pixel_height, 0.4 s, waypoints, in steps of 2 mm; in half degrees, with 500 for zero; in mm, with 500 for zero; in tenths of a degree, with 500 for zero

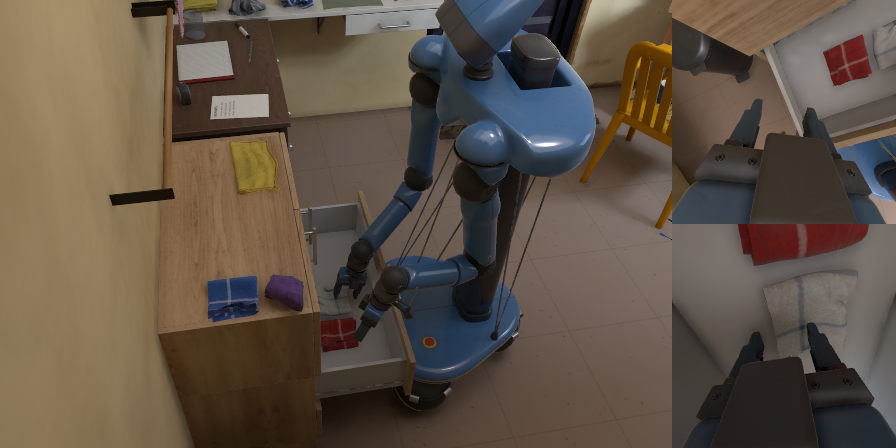R 50 1781 1426, -23 97 -5, -96 -24 -17, 64. L 92 1510 1079, -34 94 -6, 39 20 90, 60. Base. Camera 2124, 1 71 71, 100 -1 0

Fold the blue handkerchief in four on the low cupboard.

R350292172503500484500 B500500500
